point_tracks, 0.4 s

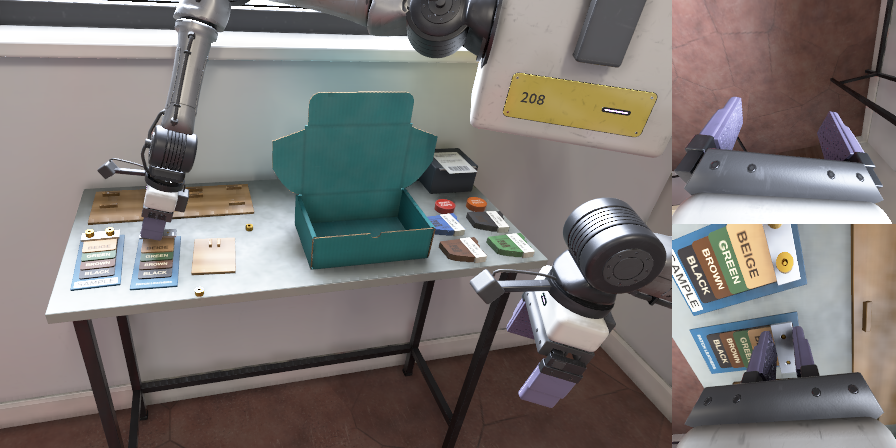R -356 8 954, -37 81 45, -21 -54 81, 23. L 233 159 585, -24 80 55, 16 -53 84, 94. Base. Camera 1395, 8 -83 -54
0: (165.3, 173.9, 0.901)
1: (150.7, 233.2, 0.937)
2: (152.6, 221.0, 0.972)
10: (582.7, 282.8, 0.519)
11: (523.1, 323.5, 0.633)
12: (539.9, 396.2, 0.537)
base: (0.000, 0.000, 0.000)

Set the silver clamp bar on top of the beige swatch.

0: (166.1, 175.6, 0.902)
1: (151.6, 232.9, 0.943)
2: (153.0, 224.0, 0.968)
10: (582.8, 283.0, 0.519)
11: (523.2, 323.6, 0.632)
12: (540.0, 396.4, 0.537)
